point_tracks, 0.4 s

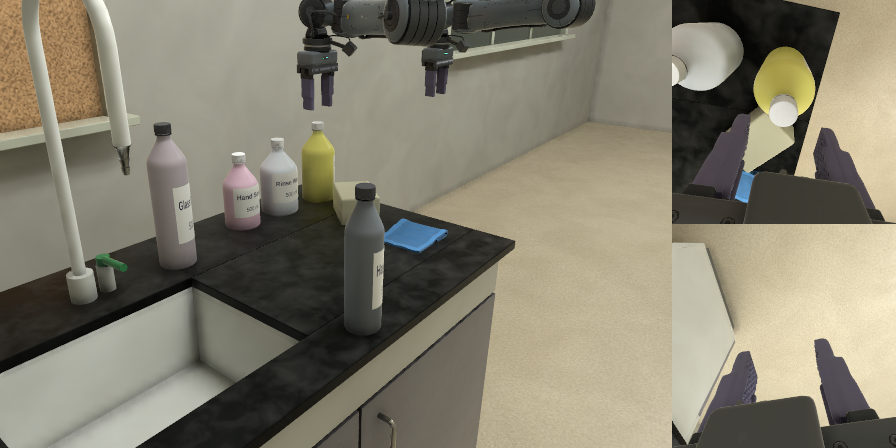R 293 -391 1647, 0 92 39, 64 -30 71, 51. L -44 -296 1368, 0 92 38, 64 -29 71, 56. Base. Camera 503, 0 -92 -39
0: (437.4, 47.3, 1.600)
1: (428.3, 91.5, 1.621)
2: (440.8, 88.4, 1.672)
10: (316.5, 50.7, 1.322)
11: (327.1, 99.8, 1.395)
12: (306.4, 104.1, 1.341)
base: (0.000, 0.000, 0.000)

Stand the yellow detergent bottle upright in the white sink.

0: (437.3, 47.3, 1.600)
1: (428.2, 91.5, 1.621)
2: (440.7, 88.4, 1.672)
10: (316.7, 56.3, 1.326)
11: (326.8, 105.0, 1.397)
12: (307.2, 109.3, 1.346)
